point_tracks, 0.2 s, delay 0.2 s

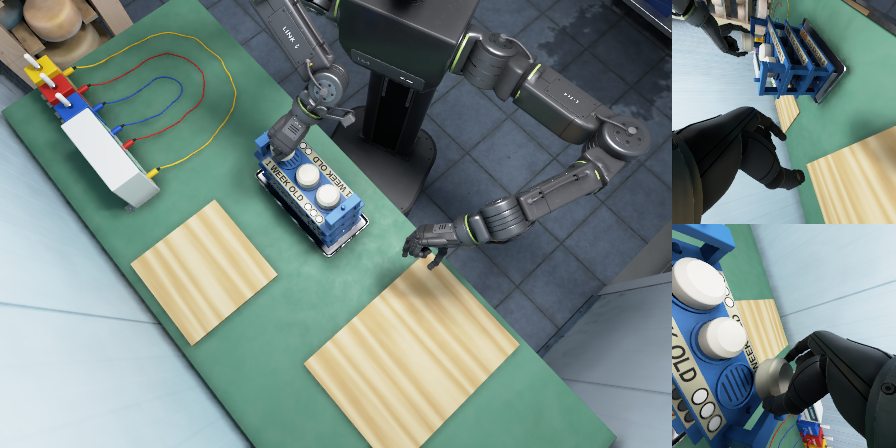R -118 -170 969, -36 5 93, -53 81 -25, 33, tips 12 7 104, 12 68 105, 5 38 54, -8 35 49, -18 35 44. L 176 75 932, -30 76 58, 89 44 -12, 30, tips 13 -10 104, 13 -68 106, 5 -37 62, -8 -34 56, -18 -32 50. Base. Camera 1123, 1 -27 -96
0: (296.9, 133.5, 0.857)
1: (288.5, 137.2, 0.975)
2: (275.1, 155.6, 0.962)
3: (0.012, 0.007, 0.104)
4: (0.012, 0.068, 0.105)
5: (0.005, 0.038, 0.054)
6: (-0.008, 0.035, 0.049)
7: (-0.018, 0.035, 0.044)
10: (441.8, 214.5, 0.863)
11: (428.1, 263.2, 0.929)
12: (406.6, 252.7, 0.935)
13: (0.013, -0.010, 0.104)
14: (0.013, -0.068, 0.106)
15: (0.005, -0.037, 0.062)
16: (-0.008, -0.034, 0.056)
17: (-0.018, -0.032, 0.050)
base: (0.000, 0.000, 0.000)

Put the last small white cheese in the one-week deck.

0: (301.6, 139.7, 0.898)
1: (292.1, 144.3, 1.015)
2: (282.6, 156.9, 1.006)
3: (0.013, 0.016, 0.104)
4: (0.013, 0.060, 0.105)
7: (-0.018, 0.034, 0.044)
10: (441.3, 214.8, 0.863)
11: (427.6, 263.5, 0.929)
12: (406.0, 253.0, 0.935)
14: (0.013, -0.069, 0.106)
17: (-0.018, -0.033, 0.050)
